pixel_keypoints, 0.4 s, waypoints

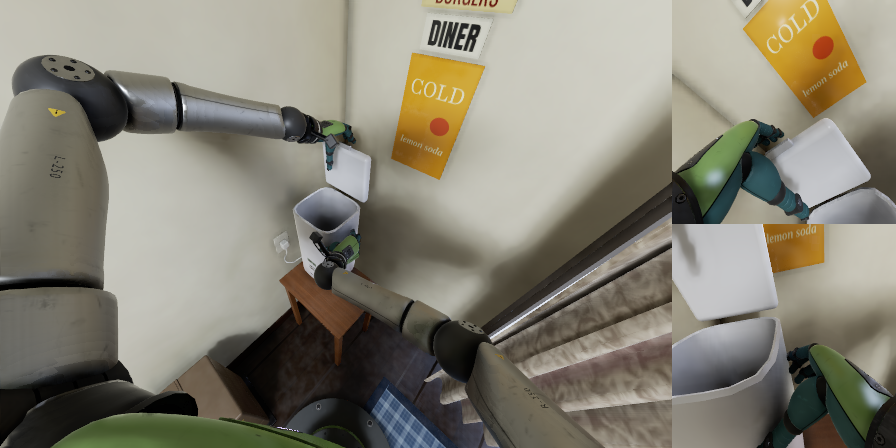R 12 56 818, -27 -10 96, 87 -45 20, 96, tips 15 -24 117, 21 106 124, 4 89 125, -12 76 121, -28 90 109. L 15 -218 715, 23 42 88, -59 78 -21, 96, tips 15 12 123, 21 -105 124, 4 -106 125, -13 -107 122, -28 -104 102. Camera 1451, 0 -68 -74

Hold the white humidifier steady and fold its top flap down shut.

R512532501487534500515511501t500501500i500501500m500495500r500492500l500500500 L494348504492415500514377504t500500500i500499500m500500500
